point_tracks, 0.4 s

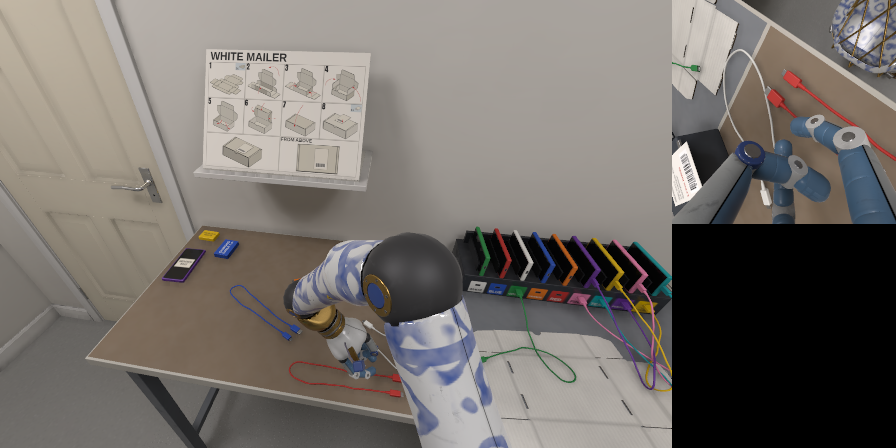R 87 315 687, 60 68 41, -79 43 44, 23, tips 0 28 101, 14 8 146, -14 7 146. Base. Camera 721, 0 -80 -60
0: (341.8, 333.3, 0.638)
1: (381.2, 359.2, 0.677)
2: (365.2, 363.4, 0.697)
3: (0.000, 0.028, 0.101)
4: (0.014, 0.008, 0.146)
5: (-0.014, 0.007, 0.146)
base: (0.000, 0.000, 0.000)

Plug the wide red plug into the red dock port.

0: (357.2, 339.0, 0.645)
1: (393.3, 366.1, 0.685)
2: (376.5, 369.1, 0.705)
3: (0.000, 0.029, 0.102)
4: (0.013, 0.007, 0.146)
